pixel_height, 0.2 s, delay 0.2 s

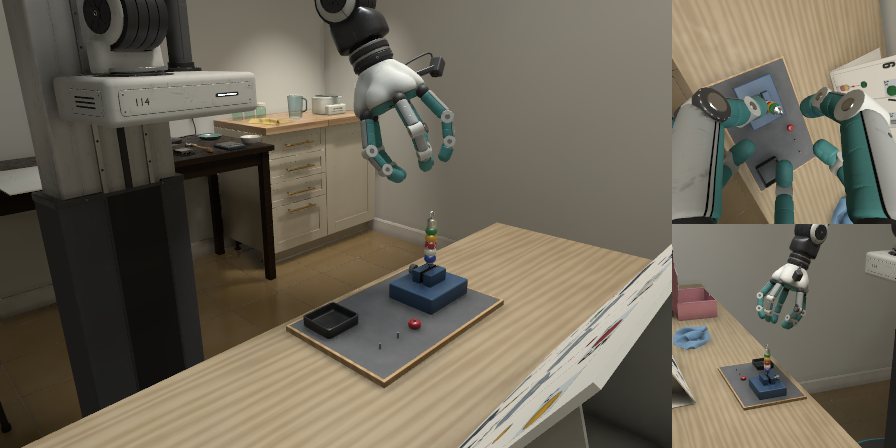R 116 153 705, 40 89 -22, -48 0 -88, 59, tips 0 -37 147, 35 -12 147, 22 31 146, -22 31 146, -36 -11 147. Camera 368, -1 33 94, 100 2 0

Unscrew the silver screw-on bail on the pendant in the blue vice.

R426187181515513515481t500511500i490503500m496493501r504493501l510503500
